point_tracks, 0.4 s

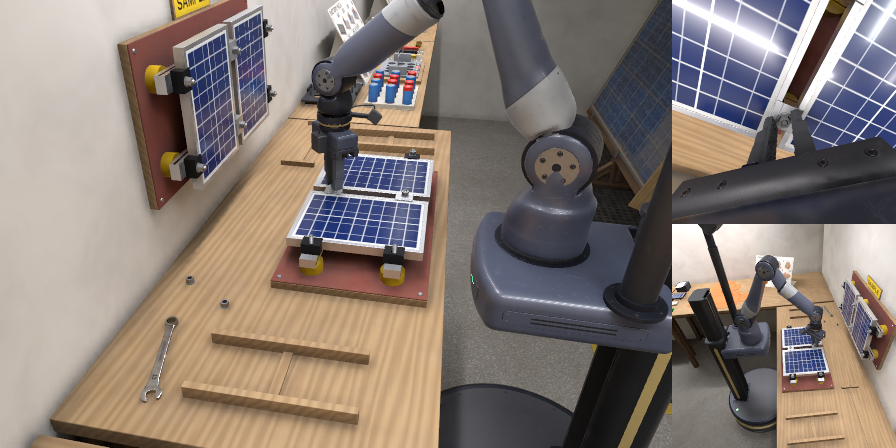R -4 -90 1131, -1 86 52, 50 45 -74, 20. Base. Camera 604, 1 -86 -52
0: (333.3, 126.4, 1.069)
1: (328.5, 176.6, 1.146)
2: (337.8, 184.1, 1.116)
base: (0.000, 0.000, 0.000)

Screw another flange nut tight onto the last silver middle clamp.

0: (333.4, 126.4, 1.069)
1: (323.9, 179.8, 1.133)
2: (342.7, 180.9, 1.129)
